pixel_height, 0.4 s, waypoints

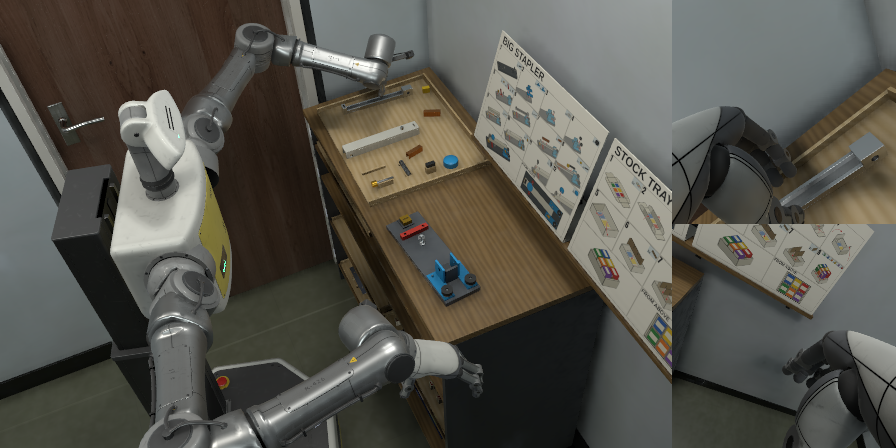R 30 1174 695, 0 100 0, 100 0 8, 104, tips 9 -10 133, 25 112 135, 7 113 135, -11 113 131. L -47 1359 1828, -1 100 -1, 29 0 -96, 27, tips 15 -29 134, 25 -72 135, 6 -72 135, -11 -43 71. Base. Camera 1428, -10 72 68, 99 13 0

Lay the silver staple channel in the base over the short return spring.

R437383254 L378088065501499500501t500500500m500500500r500499500 B500500500
